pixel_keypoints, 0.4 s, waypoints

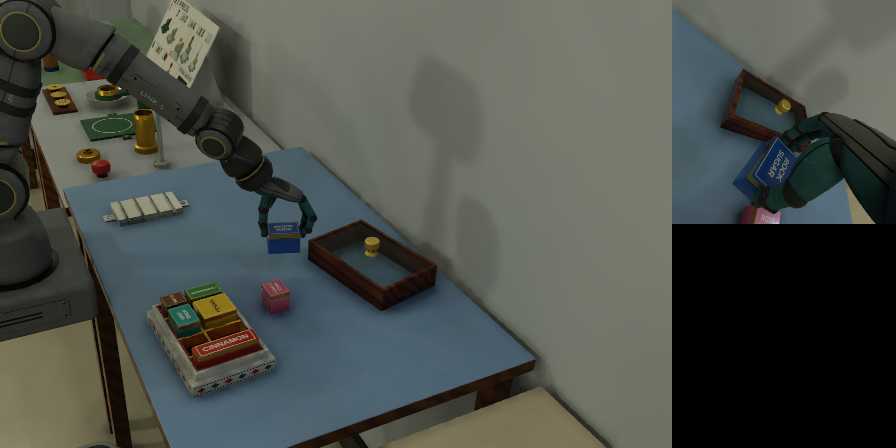R -88 10 1287, -4 87 50, 99 -5 17, 51, tips 13 4 104, 20 68 105, 5 68 105. Base. Camera 771, 3 -87 -50

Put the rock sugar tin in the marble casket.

R405484373390593373424580384t501513499i499493499m500494498 B500500500
